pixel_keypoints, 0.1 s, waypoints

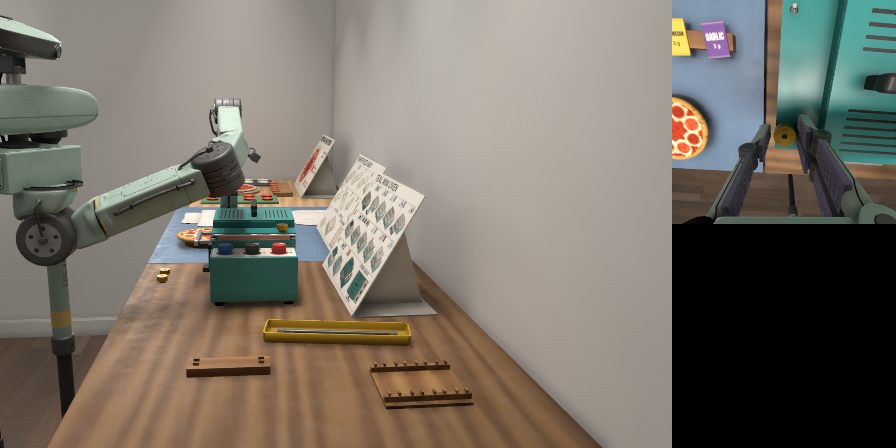R -288 -54 1734, -2 98 20, 20 20 -96, 34. Base. Camera 473, 2 -98 -20

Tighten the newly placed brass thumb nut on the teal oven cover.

R392402500384467495401470505 B500500500
